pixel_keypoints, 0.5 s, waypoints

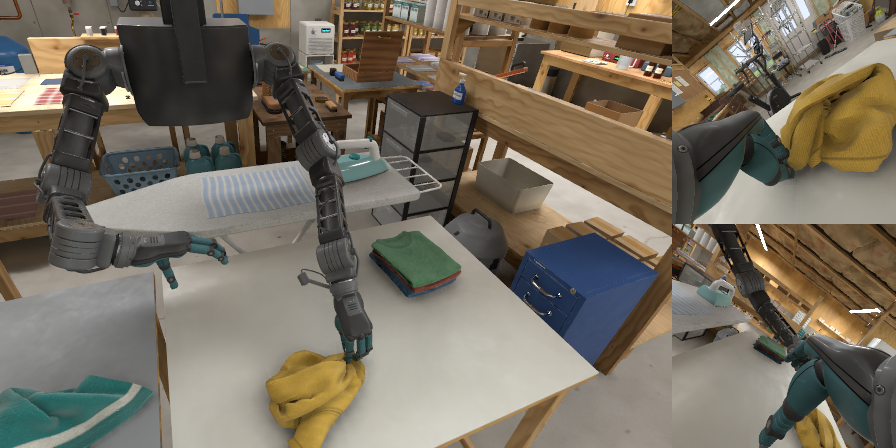R -293 94 805, 36 64 68, 83 -55 7, 96, tips 15 -12 123, 21 106 124, 4 106 125, -13 107 122. L 31 292 845, 2 92 40, -38 -36 85, 0, tips 15 -35 125, 21 -50 126, 3 -47 125, -12 -47 122. Base. Camera 740, 5 -82 -57

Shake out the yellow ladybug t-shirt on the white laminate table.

R323512500 L512630504t506458477i497526486m502512492r500500500 B500500500
